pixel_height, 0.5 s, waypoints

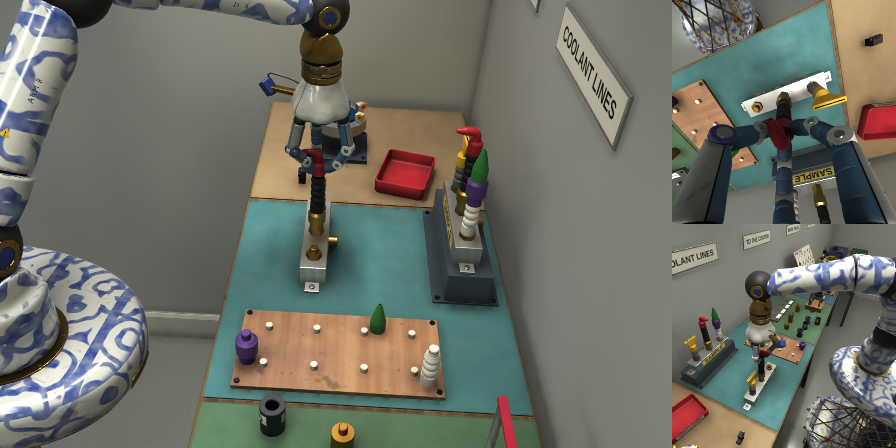R -3 583 927, 0 100 -1, 80 0 60, 17, tips 0 -17 144, 14 8 144, -14 9 144. Base. Camera 760, 3 61 80, 100 -4 0

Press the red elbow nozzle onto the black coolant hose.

R317171159500500500497t500524485i470482476m529482476 B500500500
